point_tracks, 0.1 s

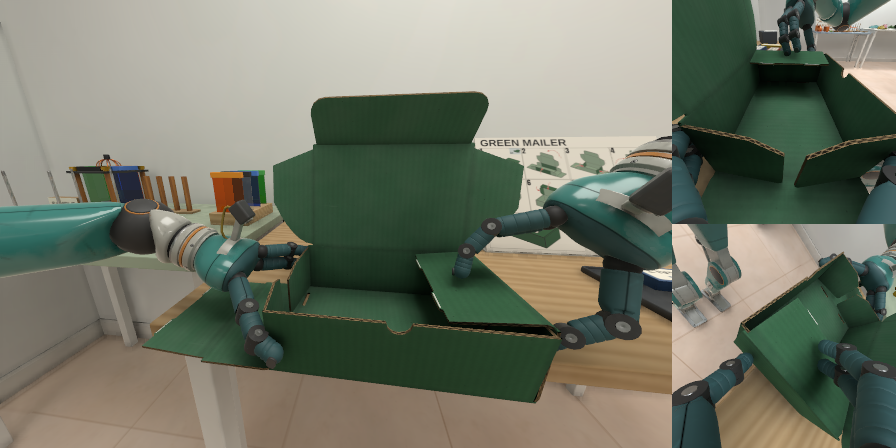R 171 78 227, -65 72 25, -56 -67 48, 71, tips 0 -43 145, 12 45 147, -12 45 146. L -34 91 296, 93 37 0, -12 30 -94, 126, tips 0 100 127, 12 -90 135, -12 -87 138. Base. Head 7 16. Camera 987, 0 -96 -27
0: (617.1, 212.8, 0.197)
1: (549.6, 341.2, 0.205)
2: (465.6, 265.4, 0.249)
3: (0.000, -0.043, 0.145)
4: (0.012, 0.045, 0.147)
5: (-0.012, 0.045, 0.146)
10: (225.4, 258.1, 0.296)
11: (293.3, 334.8, 0.227)
12: (319.9, 265.3, 0.365)
13: (0.000, 0.100, 0.127)
14: (0.012, -0.090, 0.135)
15: (-0.012, -0.087, 0.138)
base: (0.000, 0.000, 0.000)
head: (0.120, 0.275)

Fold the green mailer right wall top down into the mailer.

0: (597.9, 205.5, 0.198)
1: (548.0, 338.7, 0.208)
2: (460.0, 272.2, 0.253)
3: (0.000, -0.042, 0.146)
5: (-0.012, 0.043, 0.146)
10: (225.8, 257.6, 0.297)
11: (293.4, 334.1, 0.227)
12: (320.1, 265.0, 0.366)
13: (0.000, 0.098, 0.129)
14: (0.012, -0.089, 0.136)
15: (-0.012, -0.085, 0.140)
head: (0.117, 0.273)
